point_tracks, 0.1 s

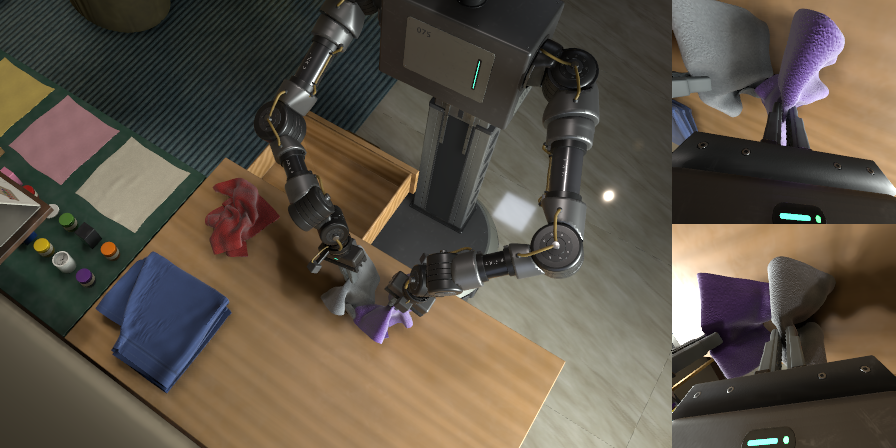R 38 137 1672, 24 65 72, -80 -29 52, 8. L 151 202 1634, -28 35 89, 79 61 1, 8. Base. Camera 2482, -3 -45 -89
0: (338.8, 246.9, 1.585)
1: (353.9, 277.6, 1.664)
2: (345.1, 274.0, 1.679)
10: (413.2, 290.2, 1.527)
11: (399.1, 306.0, 1.634)
12: (390.3, 299.2, 1.634)
base: (0.000, 0.000, 0.000)

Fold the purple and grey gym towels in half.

0: (348.9, 247.0, 1.588)
1: (362.1, 277.0, 1.670)
2: (354.1, 273.7, 1.682)
10: (423.6, 290.4, 1.531)
11: (409.3, 306.8, 1.637)
12: (401.3, 300.7, 1.638)
